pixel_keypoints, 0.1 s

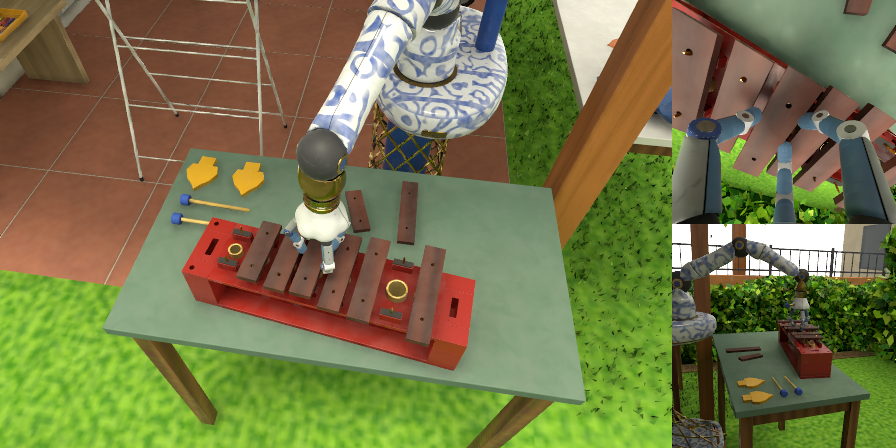R -27 53 882, -3 61 79, 96 24 -15, 44, tips 0 -37 147, 22 14 145, -23 14 145. Base. Camera 901, 0 -61 -79

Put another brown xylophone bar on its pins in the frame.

R485483504473537502497547505t500512496i500492499m498492499 B500500500
